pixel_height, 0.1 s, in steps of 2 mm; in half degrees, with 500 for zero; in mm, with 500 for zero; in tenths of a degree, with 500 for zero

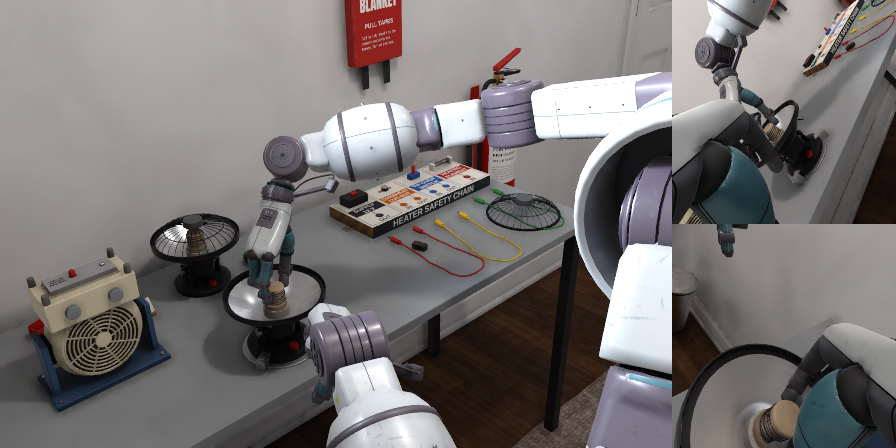R -163 734 1131, -2 100 -1, -44 -1 -90, 27, tips 21 25 153, 22 90 155, 9 54 93. L -69 704 849, -32 91 28, 4 30 -95, 46, tips 22 -12 153, 21 -103 155, 9 -54 93. Base. Camera 1632, -3 47 88, 100 6 0

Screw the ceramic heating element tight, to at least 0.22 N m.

R274287449501448499501t500500500i500499500m500500500 L317367464500500500501t500501500i499500500m500500500 B500500500
